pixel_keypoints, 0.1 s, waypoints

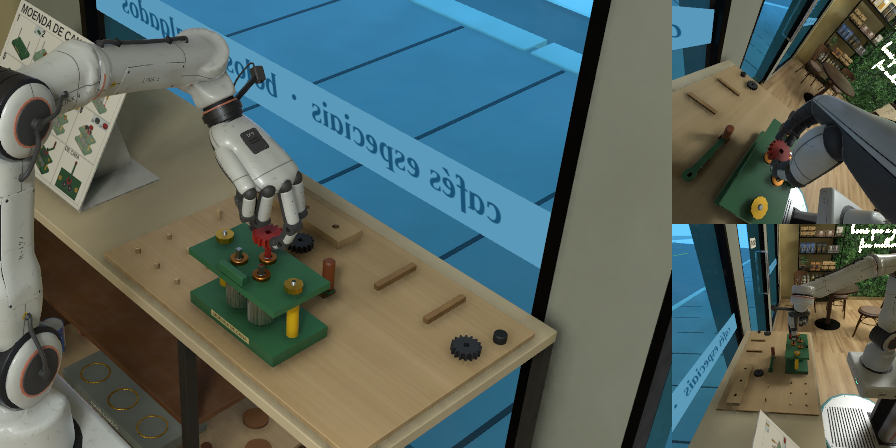R -108 8 1710, -4 82 56, 74 41 -54, 36, tips 21 37 176, 33 94 178, 8 94 178, -14 60 80, -31 59 72. Base. Camera 1176, 5 -82 -57

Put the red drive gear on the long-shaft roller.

R433413500424499498442515503t502525493i498488497m500488496r500500500l501500500 B500500500
